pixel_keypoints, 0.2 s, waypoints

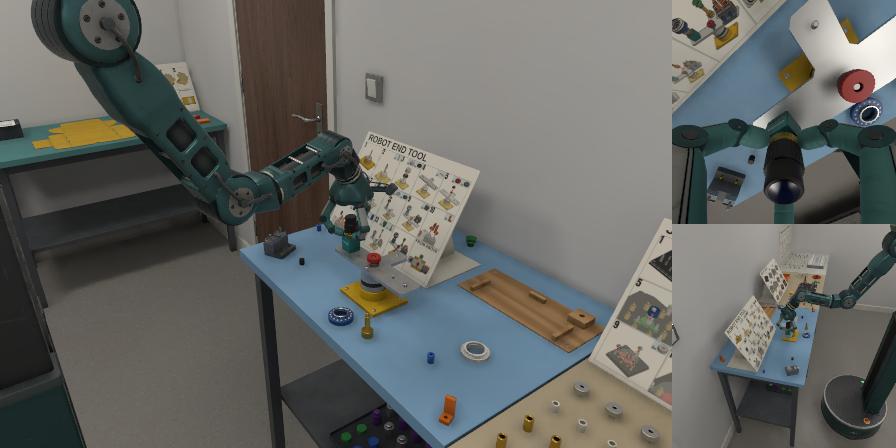R 36 28 1212, 1 90 44, -56 37 -74, 31, tips 0 -25 136, 20 12 136, -20 12 136. Base. Camera 1529, -2 -90 -44

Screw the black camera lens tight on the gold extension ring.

R514449502519514500509525504t500500500i500500500m500500500 B499500499
